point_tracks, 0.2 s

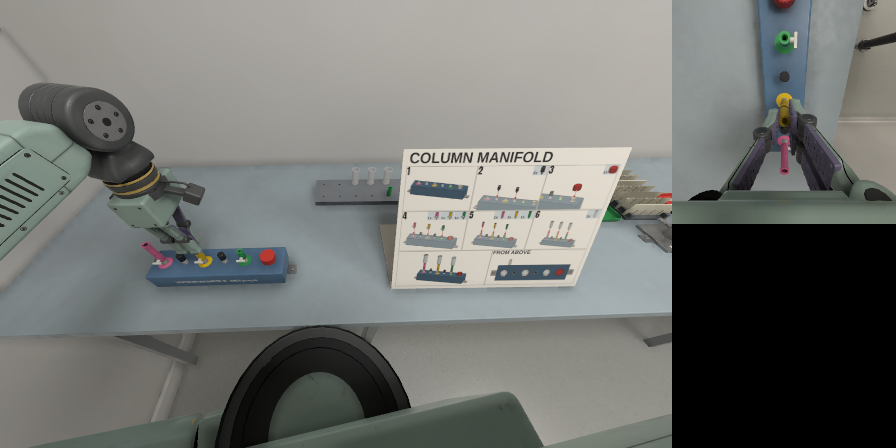R -294 36 448, 0 65 76, 3 76 -65, 11. Base. Head -10 50. Camera 487, 0 -65 -76
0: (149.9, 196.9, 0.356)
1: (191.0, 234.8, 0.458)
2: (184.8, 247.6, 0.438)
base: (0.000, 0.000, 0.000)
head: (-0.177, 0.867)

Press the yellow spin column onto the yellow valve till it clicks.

0: (152.2, 199.6, 0.361)
1: (191.4, 238.7, 0.459)
2: (187.5, 246.9, 0.446)
